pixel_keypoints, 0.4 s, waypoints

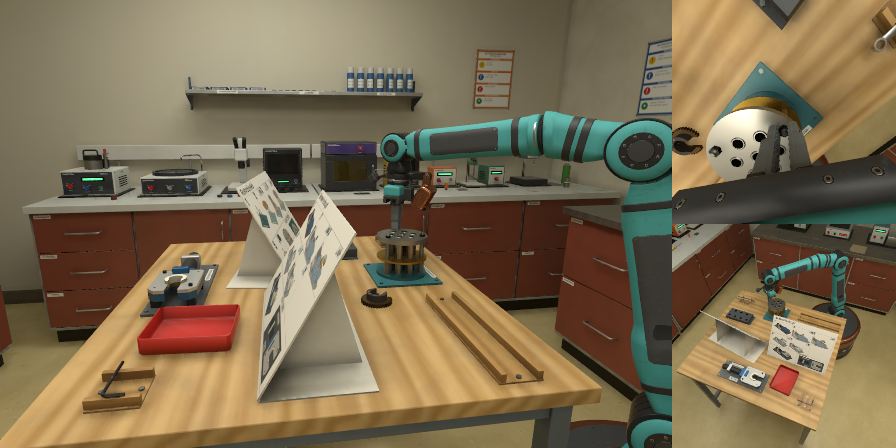R 177 3 1187, 0 97 23, 46 -20 87, 12. Base. Camera 1262, 0 -97 -23

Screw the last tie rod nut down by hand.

R560439500558502505560499496 B500500500
